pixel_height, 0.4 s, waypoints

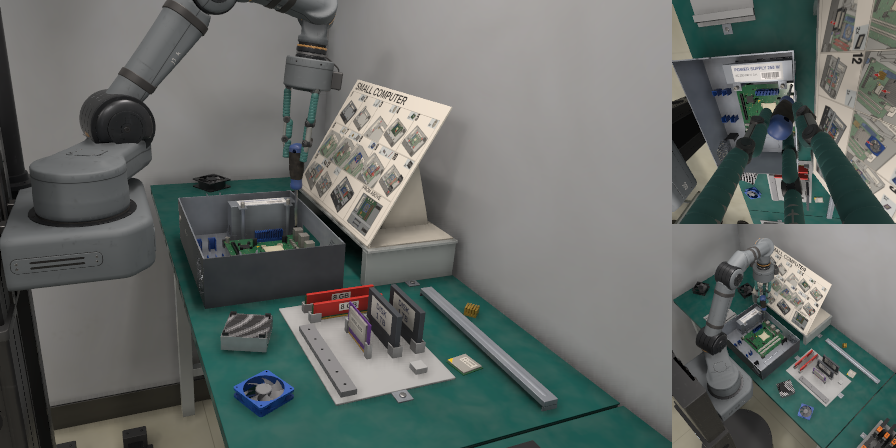R -67 283 1183, -10 99 -8, 49 11 86, 35. Base. Camera 491, 2 35 94, 100 -5 0

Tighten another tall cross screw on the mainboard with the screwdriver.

R298153206500608501465 B500500500
